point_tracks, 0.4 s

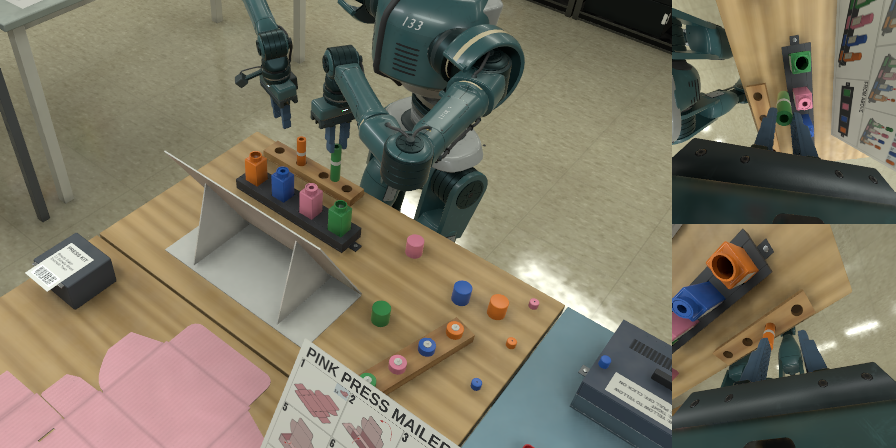R -133 -261 1759, 4 68 73, -49 -62 61, 39. L 2 -175 1578, -4 72 69, -87 31 -38, 21. Base. Camera 2050, 4 -71 -70
0: (276.0, 76.4, 1.672)
1: (286.5, 123.4, 1.741)
2: (275.7, 110.6, 1.778)
10: (338.3, 97.8, 1.495)
11: (327.6, 146.1, 1.570)
12: (343.8, 141.1, 1.585)
base: (0.000, 0.000, 0.000)

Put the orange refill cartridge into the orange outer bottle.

0: (301.2, 87.8, 1.683)
1: (306.8, 135.6, 1.747)
2: (295.9, 122.8, 1.784)
10: (345.1, 117.5, 1.447)
11: (338.1, 165.2, 1.526)
12: (346.2, 162.6, 1.533)
